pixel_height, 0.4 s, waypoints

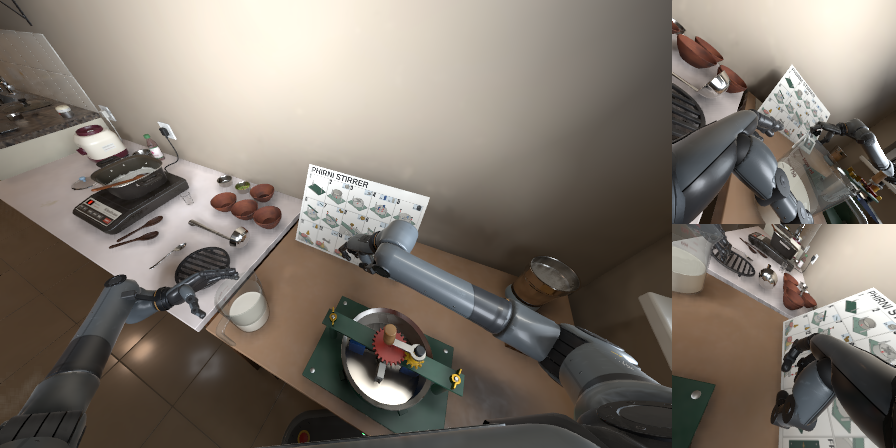R 62 595 405, -1 100 0, -70 -1 72, 15, tips 17 25 107, 26 69 109, 6 44 75, -13 40 67. L -330 589 302, 95 7 -31, -31 1 -95, 96, tips 17 21 117, 30 -113 120, 6 -115 120, -19 -115 116. Base. Head -4 46. Camera 691, 0 72 70, 100 0 0

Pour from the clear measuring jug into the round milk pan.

R355262095500500500501t500500500i500500500m500500500r500500500 L220292098500500500500t500504499i501494496m500496498r500496498 B500500500
